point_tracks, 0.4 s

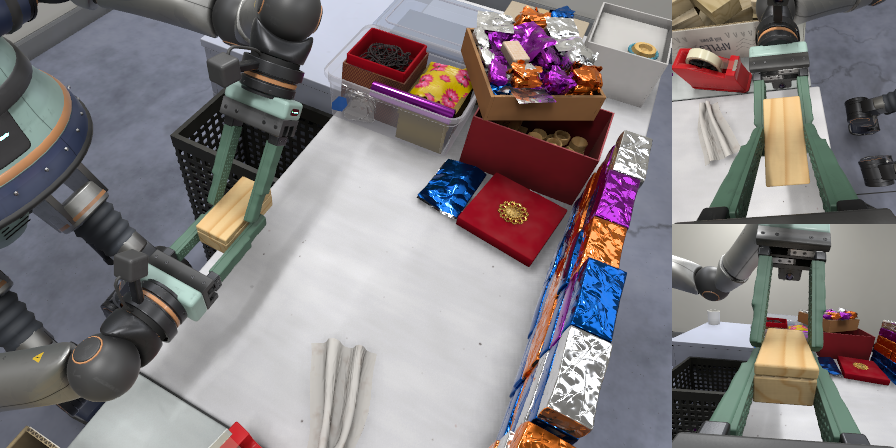R -122 -10 641, 49 -68 55, 87 41 -28, 44. L -123 -26 616, -32 90 29, -87 -40 28, 43. Camera 1440, 4 -62 -79
0: (174.7, 286.1, 0.575)
1: (217.7, 204.9, 0.650)
2: (259.2, 225.3, 0.632)
10: (261.1, 105.6, 0.581)
11: (212.6, 191.8, 0.625)
12: (255.0, 212.1, 0.607)

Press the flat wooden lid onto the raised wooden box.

0: (174.6, 286.2, 0.575)
1: (220.9, 206.8, 0.649)
2: (255.9, 224.0, 0.633)
10: (273.6, 95.6, 0.597)
11: (221.3, 178.3, 0.643)
12: (271.6, 201.8, 0.622)
